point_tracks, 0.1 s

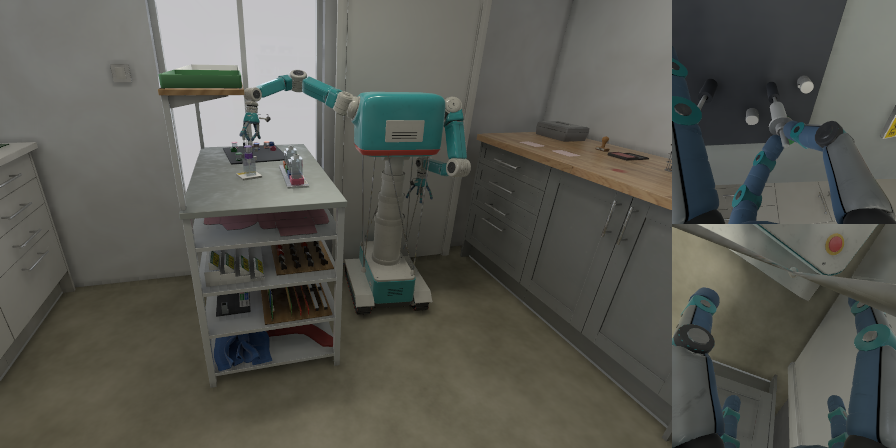R 504 -162 2230, -2 91 41, 8 -41 91, 126, tips 0 -73 123, 72 0 123, 0 72 123, -72 0 123. L -433 -433 1867, -9 98 19, 96 13 -24, 4, tips 0 9 123, 95 0 109, 0 -8 123, -96 0 109. Base. Camera 1356, 2 -91 -42
0: (420.5, 177.2, 2.180)
1: (419.8, 200.5, 2.163)
2: (416.8, 192.2, 2.296)
3: (0.000, -0.073, 0.123)
4: (0.072, 0.000, 0.123)
5: (0.000, 0.072, 0.123)
6: (-0.072, 0.000, 0.123)
10: (250.7, 113.2, 1.844)
11: (251.8, 137.8, 1.864)
12: (247.5, 137.5, 1.870)
13: (0.000, 0.009, 0.123)
14: (0.095, 0.000, 0.109)
15: (0.000, -0.008, 0.123)
16: (-0.096, 0.000, 0.109)
base: (0.000, 0.000, 0.000)

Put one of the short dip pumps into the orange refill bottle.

10: (250.7, 113.2, 1.844)
11: (251.4, 137.8, 1.864)
12: (247.9, 137.5, 1.869)
13: (0.000, 0.004, 0.119)
14: (0.090, 0.000, 0.113)
15: (0.000, 0.001, 0.118)
16: (-0.091, 0.000, 0.113)
